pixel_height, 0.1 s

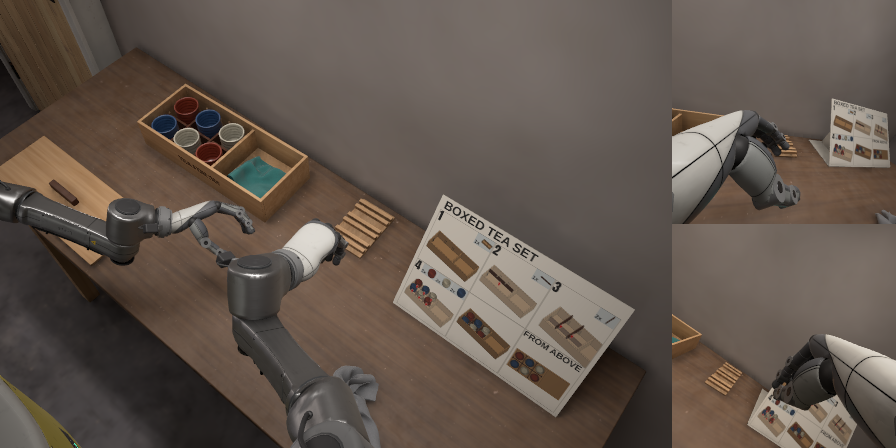R -44 947 577, 20 94 27, 58 -33 75, 0, tips 18 46 134, 26 56 136, 6 54 135, -12 56 132. L -235 1123 722, 72 58 -38, -56 16 -81, 55, tips 13 -15 134, 25 -86 136, 6 -86 136, -11 -87 131. Base. Camera 1300, -2 83 56, 100 2 0

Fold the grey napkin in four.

R319249360501501499500t501504499i499497499m500499500r500500500 L237241177497496498501t500500500i500500500r500500500 B500500500
